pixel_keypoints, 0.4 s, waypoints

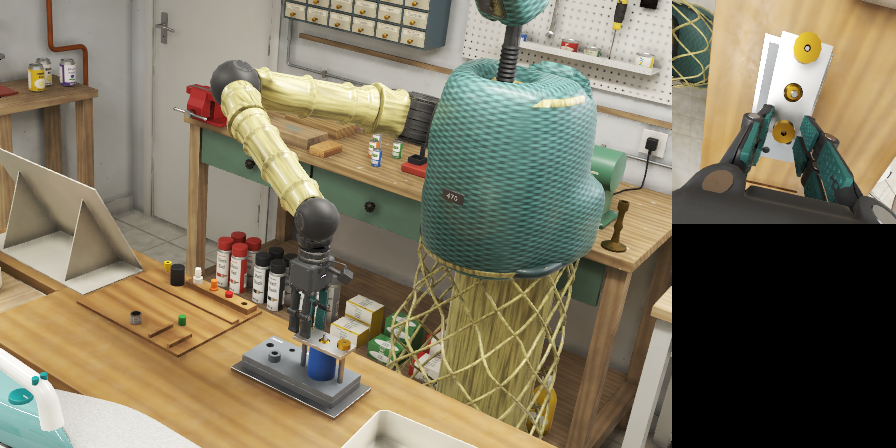R -59 202 1792, -9 91 39, -59 26 -76, 37. Camera 1042, 9 -91 -39

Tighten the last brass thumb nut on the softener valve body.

R476567500469634502472655498
